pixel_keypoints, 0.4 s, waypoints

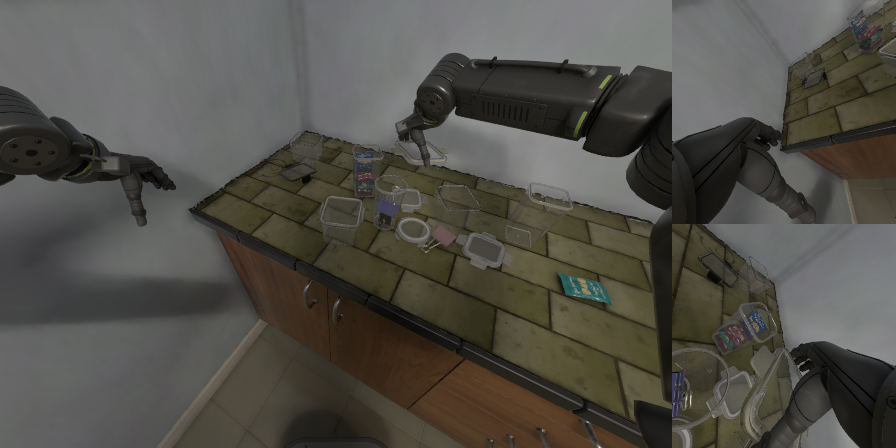R 189 -174 597, 26 63 73, -24 -69 69, 81, tips 12 -21 98, 18 99 99, 3 98 100, -10 95 99, -24 92 83. L -328 -41 452, 0 71 71, 0 71 -71, 81, tips 13 10 103, 18 -89 104, 3 -90 105, -11 -90 102, -24 -88 86. Base. Head 0 45. Camera 485, 0 -71 -71

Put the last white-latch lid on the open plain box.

R575318499t499502500i499494503m500498501r500500500l500500500 L280372500 B509496445
